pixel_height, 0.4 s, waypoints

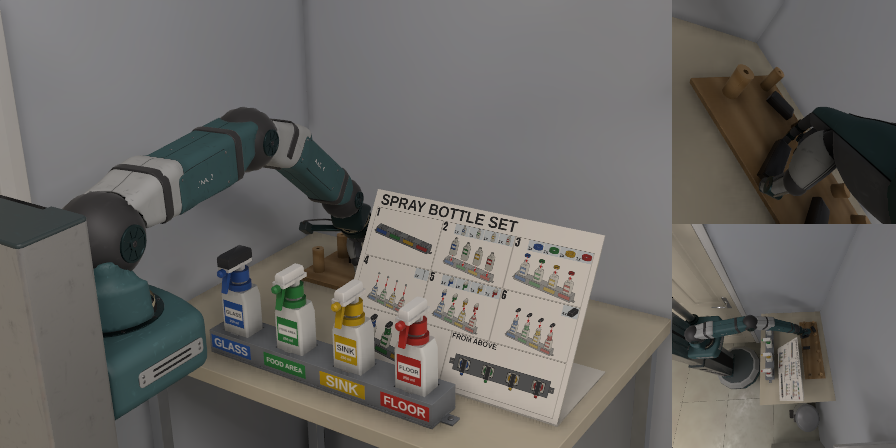R 30 860 1847, 10 99 -3, 34 0 94, 40, tips 15 8 124, 15 82 125, 6 44 69. Base. Camera 889, -1 38 93, 100 4 0

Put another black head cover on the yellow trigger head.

R367274029496479484485t500504500i500497500m500500500 B500500500
